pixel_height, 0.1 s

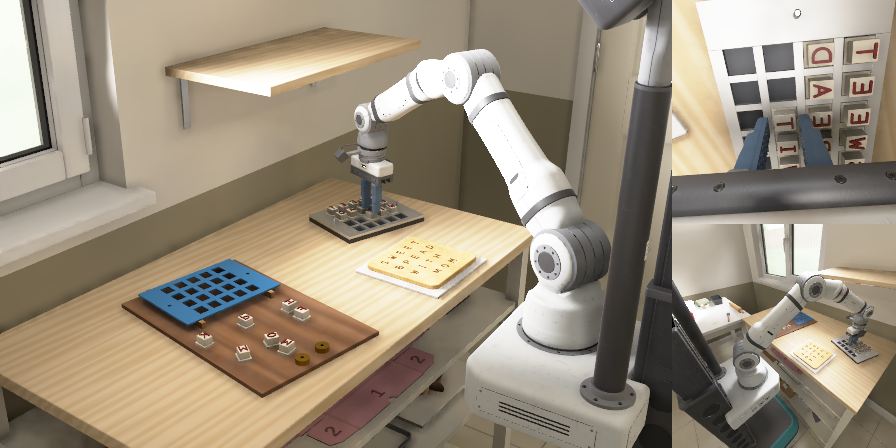R 84 784 1914, 0 100 0, -57 -1 82, 29. Base. Camera 834, 0 40 92, 100 0 0

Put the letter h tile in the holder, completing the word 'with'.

R366204062500510500500
